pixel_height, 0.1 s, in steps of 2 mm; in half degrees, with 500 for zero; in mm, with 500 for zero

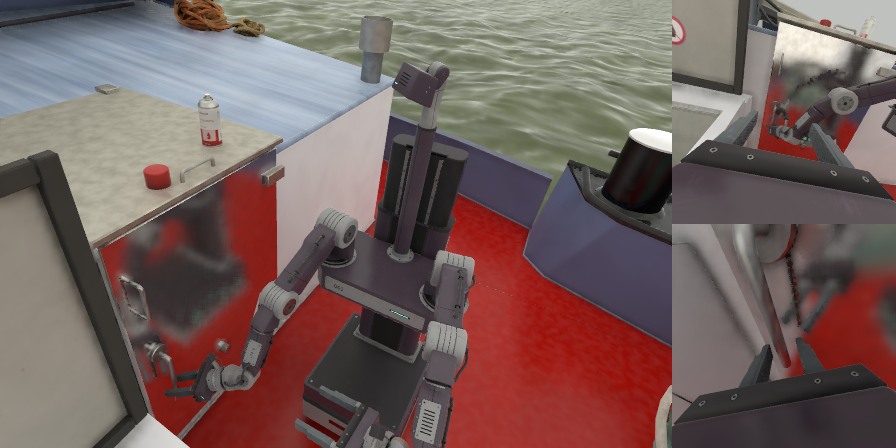R -426 1199 764, -92 39 7, 8 1 100, 42. L 13 897 531, -85 10 52, 52 0 85, 88. Camera 1639, 4 58 82, 100 -7 0

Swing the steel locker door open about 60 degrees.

R174385223498500501500 L312407371
